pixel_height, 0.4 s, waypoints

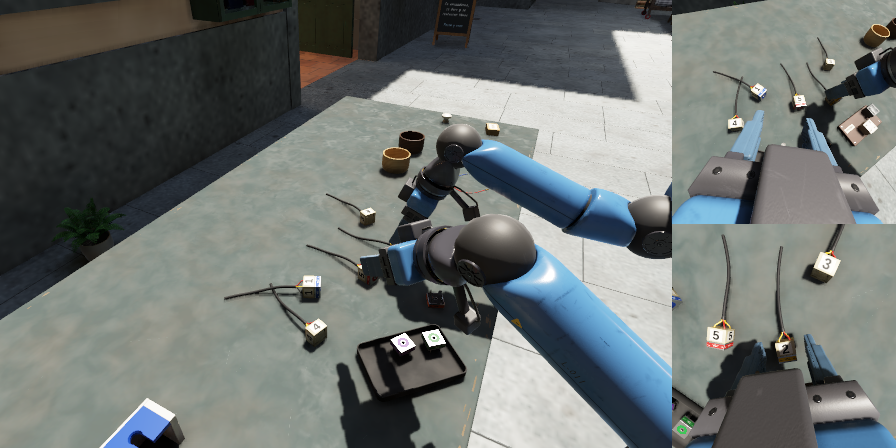R 146 495 667, -31 94 14, 42 0 91, 56. L 83 393 459, -35 64 68, 90 2 44, 56. Camera 550, 1 58 81, 100 -1 0

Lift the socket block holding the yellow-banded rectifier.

R398243023500500500460 L386259157
